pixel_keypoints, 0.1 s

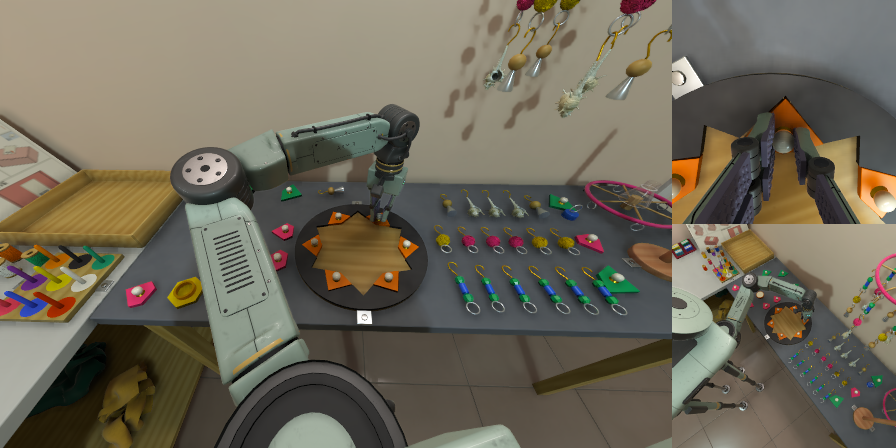R 124 -28 635, 0 71 70, 89 33 -33, 16. Base. Head -13 45. Camera 462, 0 -71 -70

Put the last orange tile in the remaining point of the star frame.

R549431502536481505551488500 B500500500
